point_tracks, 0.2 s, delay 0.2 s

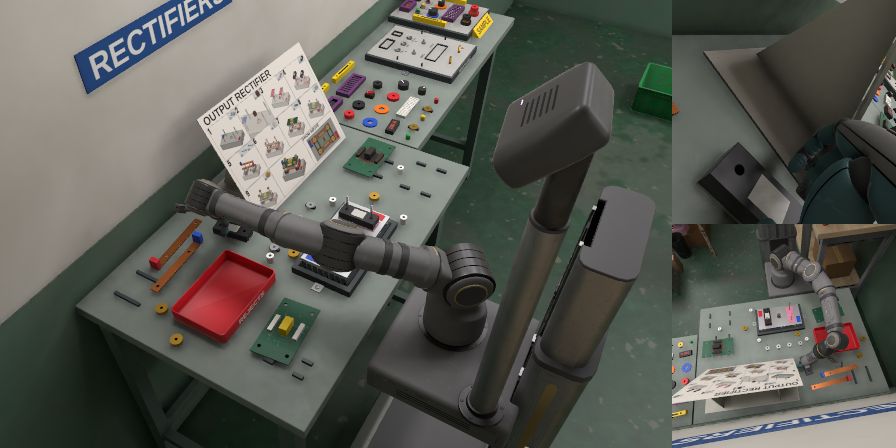R -251 4 1414, 0 71 71, 34 -67 67, 28, tips 13 11 90, 13 67 92, 6 36 62. Base. Camera 1032, 0 -71 -71
0: (225.3, 187.8, 1.329)
1: (227.2, 231.5, 1.398)
2: (236.1, 218.3, 1.430)
3: (0.013, 0.011, 0.090)
4: (0.013, 0.067, 0.092)
5: (0.006, 0.036, 0.062)
base: (0.000, 0.000, 0.000)

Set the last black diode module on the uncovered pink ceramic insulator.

0: (226.9, 194.2, 1.341)
1: (228.7, 237.1, 1.410)
2: (237.5, 224.0, 1.442)
